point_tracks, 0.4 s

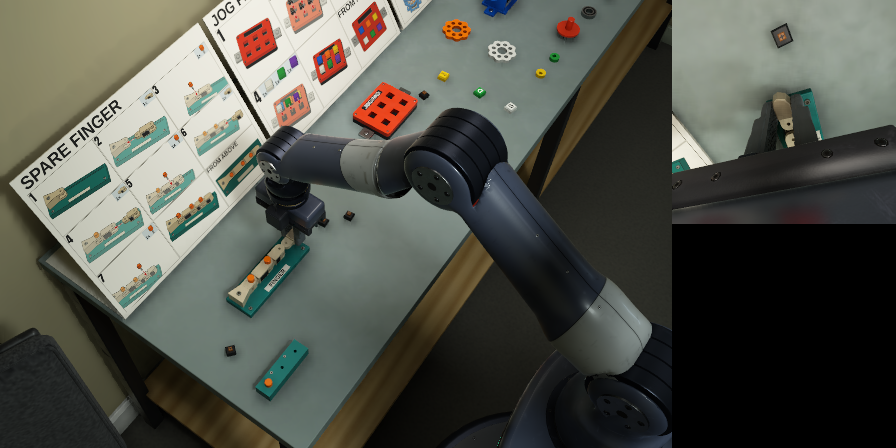R -74 17 1358, 0 53 84, 80 50 -32, 18. Base. Camera 1177, 0 -55 -84
0: (288.4, 193.4, 1.257)
1: (283.6, 227.0, 1.364)
2: (300.9, 238.2, 1.352)
base: (0.000, 0.000, 0.000)

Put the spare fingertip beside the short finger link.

0: (284.0, 198.0, 1.254)
1: (283.7, 234.2, 1.358)
2: (292.7, 240.0, 1.352)
